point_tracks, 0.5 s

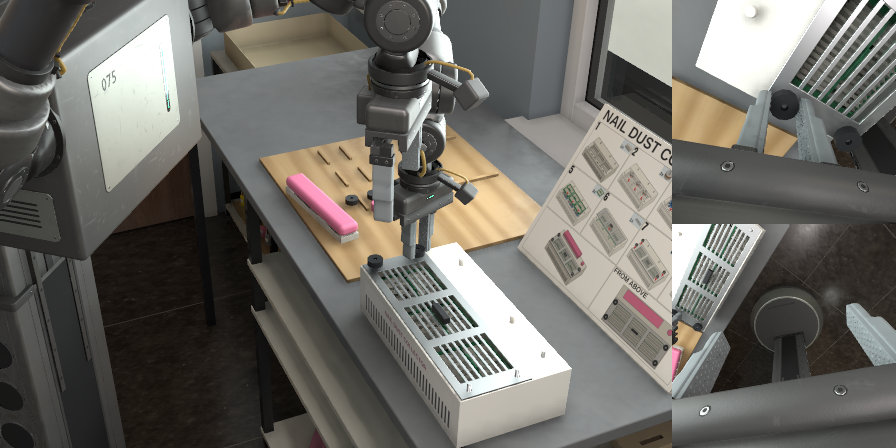R 71 -46 1091, 1 84 54, -31 52 -80, 110. L 132 37 1557, 1 84 54, -76 36 -54, 25. Base. Camera 988, -1 -84 -54
0: (399.1, 86.8, 1.027)
1: (410.9, 156.7, 1.143)
2: (381.3, 211.9, 1.040)
10: (418.7, 182.5, 1.492)
11: (405.9, 251.0, 1.545)
12: (425.5, 240.8, 1.569)
base: (0.000, 0.000, 0.000)

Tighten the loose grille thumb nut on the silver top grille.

0: (399.8, 86.8, 1.026)
1: (411.4, 156.8, 1.143)
2: (381.8, 211.9, 1.040)
10: (419.2, 183.0, 1.491)
11: (407.0, 244.5, 1.561)
12: (426.7, 248.4, 1.551)
